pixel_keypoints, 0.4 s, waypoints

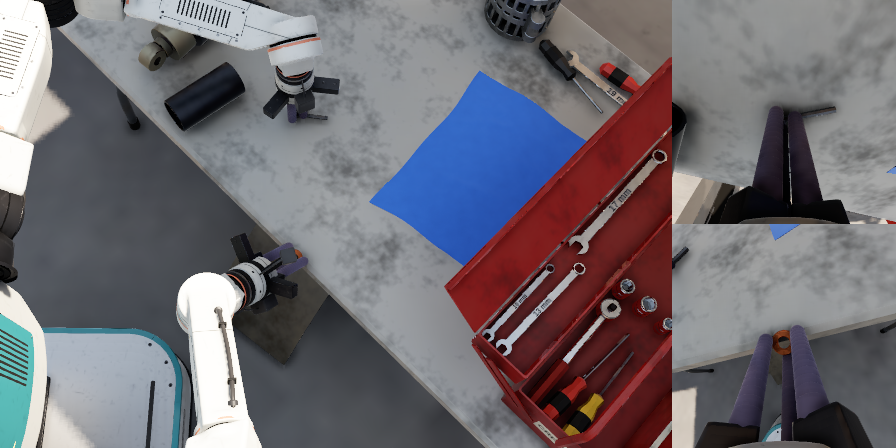R -78 62 1364, 50 -26 83, 87 23 -45, 27. L -76 -212 1457, -3 34 94, 99 11 -1, 9. Camera 1309, 4 -34 -94

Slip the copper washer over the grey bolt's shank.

R412592508447546499465555499 L458285501465335501454333501
